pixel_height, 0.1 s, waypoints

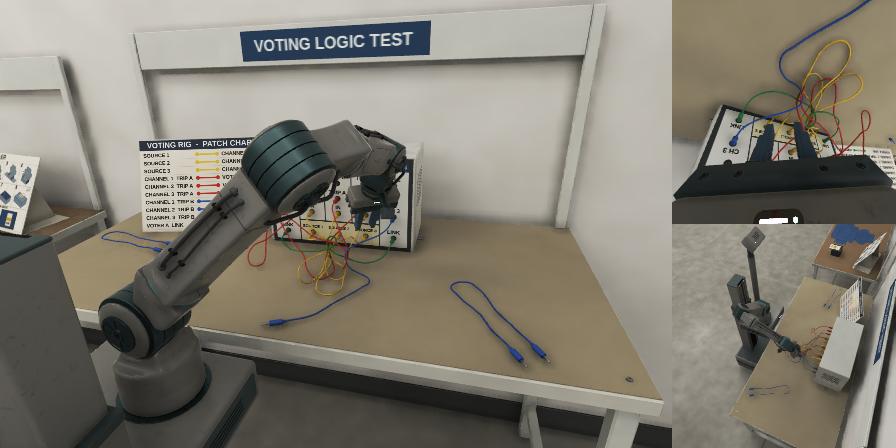R 55 396 944, -16 86 49, -95 0 -31, 27. Base. Camera 544, -2 39 92, 100 4 0

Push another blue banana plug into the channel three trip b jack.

R346234140500457500500 B500500501
